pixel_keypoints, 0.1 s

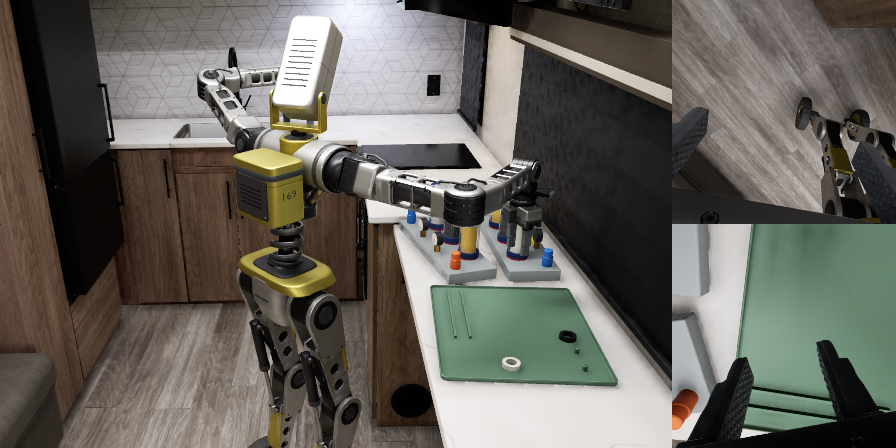R 472 59 1692, 2 93 38, 34 35 -87, 50. L -128 -306 2243, 2 92 38, 68 27 -69, 110. Base. Camera 862, -1 -93 -38

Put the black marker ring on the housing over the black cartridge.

R696491479685548481697565479
